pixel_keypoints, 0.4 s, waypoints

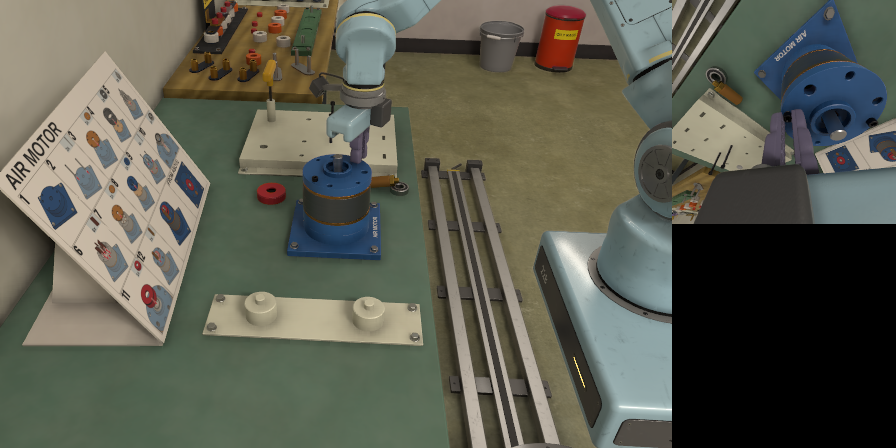R 39 -118 961, -2 81 58, -49 50 -72, 8. Base. Camera 574, 2 -81 -58

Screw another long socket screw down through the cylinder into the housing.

R528288497531391488519393505 B500500500
